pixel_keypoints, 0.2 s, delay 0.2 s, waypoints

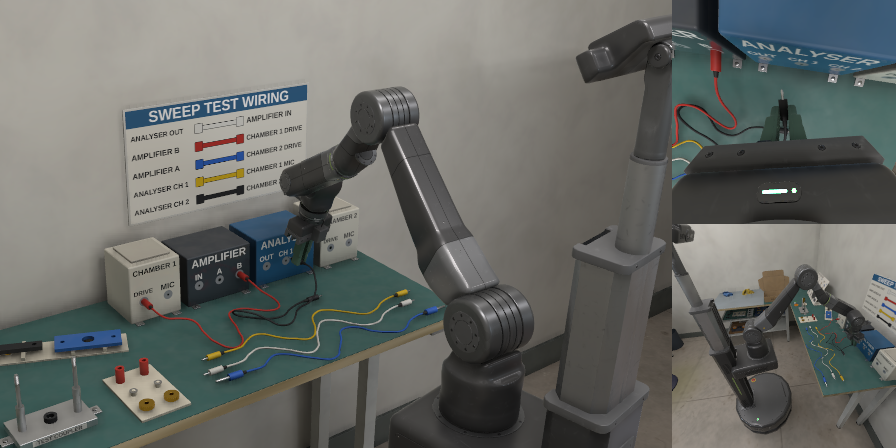R -87 82 2128, -25 82 52, 62 -27 73, 12. Base. Camera 989, 4 -92 -39

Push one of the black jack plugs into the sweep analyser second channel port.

R490488530476548534483545529 B500500500
